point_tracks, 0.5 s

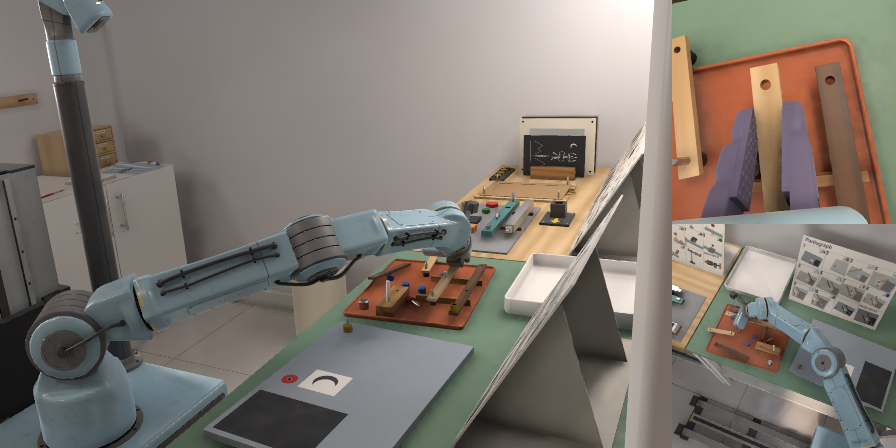R 288 75 1456, 36 37 86, 91 6 -40, 17. Base. Camera 559, -7 -96 -28
0: (452.3, 237.8, 1.353)
1: (454.9, 255.8, 1.463)
2: (471.2, 257.1, 1.449)
base: (0.000, 0.000, 0.000)

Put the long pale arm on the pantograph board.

0: (429.6, 230.6, 1.264)
1: (427.5, 250.8, 1.376)
2: (441.6, 251.0, 1.369)
